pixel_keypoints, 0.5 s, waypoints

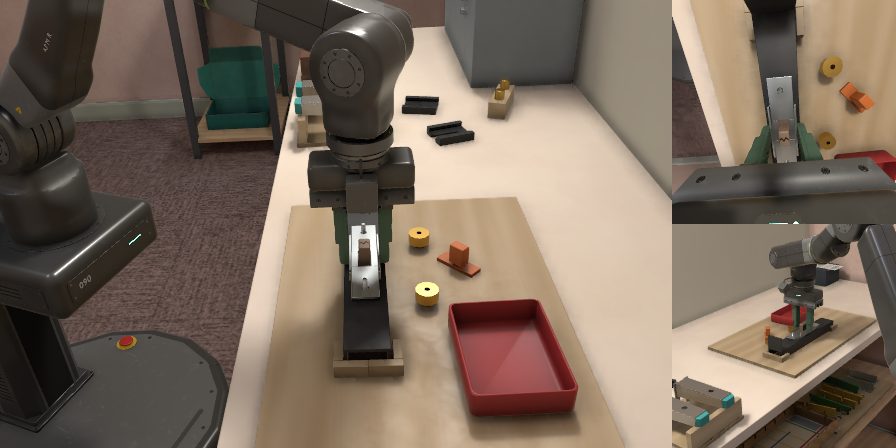R 33 31 740, 6 84 53, 100 -4 -4, 34. Camera 482, -6 -84 -53

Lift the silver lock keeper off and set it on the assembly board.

R518369481502514483544512483
